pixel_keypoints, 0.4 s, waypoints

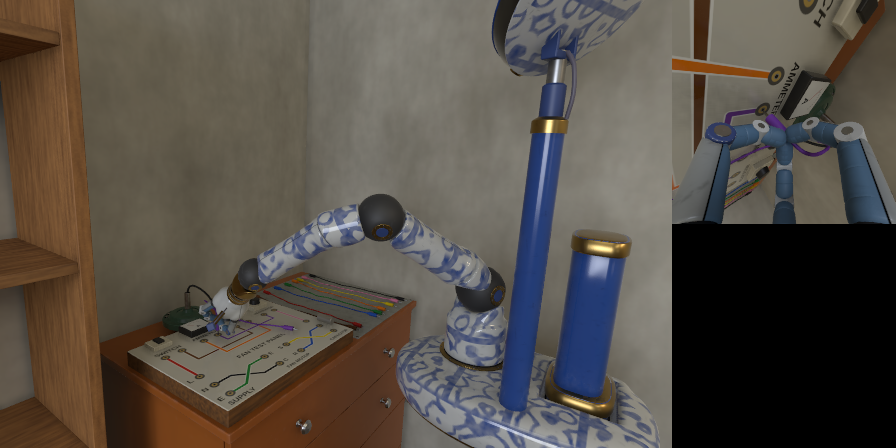R -321 260 1061, -53 57 63, -49 -81 33, 2, tips 0 -6 129, 9 5 132, -8 5 132. Base. Camera 1439, 4 -98 -18

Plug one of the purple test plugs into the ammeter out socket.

R397617505383650505381643502t500501500i492495495m508495495 B500500500
